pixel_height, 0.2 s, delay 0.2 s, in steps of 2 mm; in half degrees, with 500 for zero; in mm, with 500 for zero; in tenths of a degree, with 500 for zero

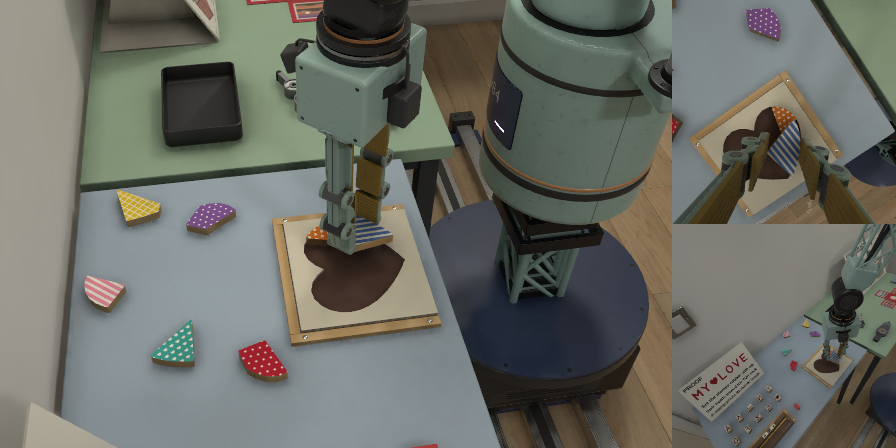R 26 653 653, -1 100 0, 55 1 84, 45. Base. Camera 1511, 0 71 70, 100 -1 0

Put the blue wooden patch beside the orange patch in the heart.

R357219427500506499495 B500500500
